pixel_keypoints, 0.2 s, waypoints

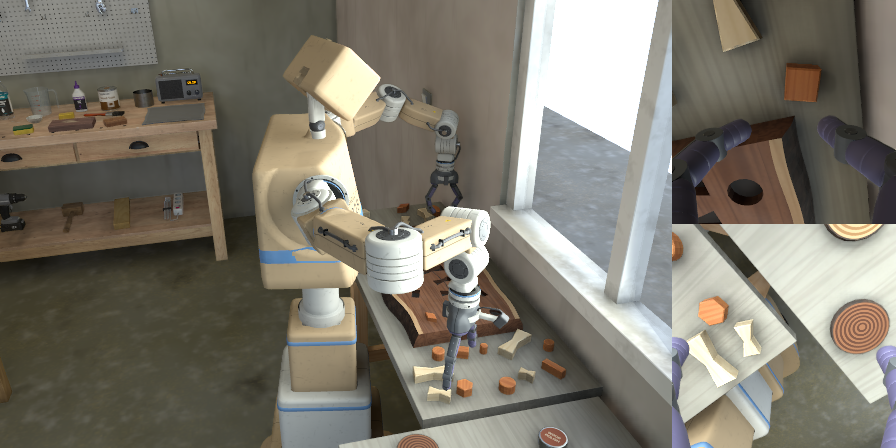R 252 280 1269, 4 89 45, -50 40 -76, 126, tips 0 -74 146, 0 74 147. L 363 -51 2122, 3 90 45, 100 -3 0, 46, tips 0 32 146, 0 -31 147. Base. Camera 996, -4 -89 -45

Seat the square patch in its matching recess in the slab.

R625630500634674500609735500t500500500i500500500 L610433509619481507597481511t500500500i500500500 B500500500
